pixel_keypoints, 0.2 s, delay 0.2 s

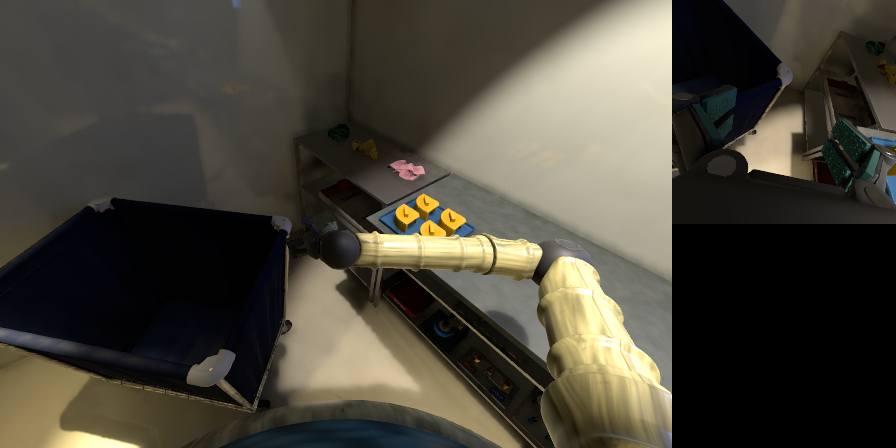R -78 41 790, -37 -6 93, 87 -37 33, 112. Base. Head -5 42. Camera 766, 0 -74 -67

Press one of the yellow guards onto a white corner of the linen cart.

R516507587484507592523493570 B500500500 E500500
